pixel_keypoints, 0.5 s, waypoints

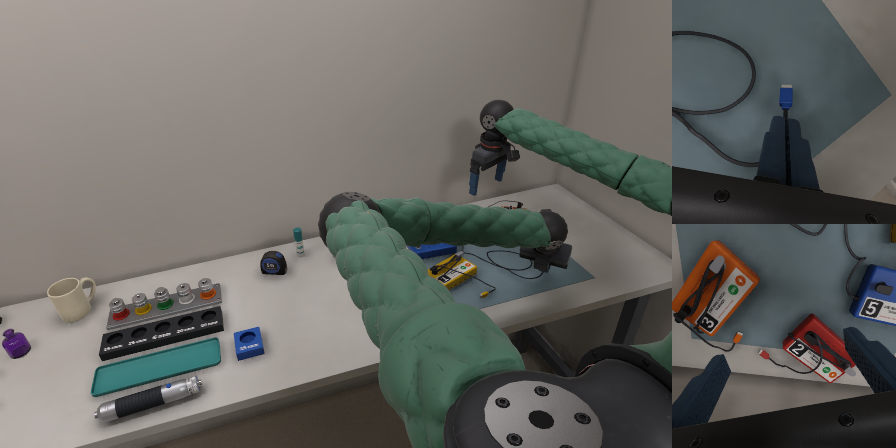R 437 -117 1359, 6 79 61, -80 40 -45, 102. L 548 113 1229, 34 47 81, 84 23 -49, 1. Camera 845, -8 -84 -54

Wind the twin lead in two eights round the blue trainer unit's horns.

R654383499662427499634450499 L710466450709502457704501454
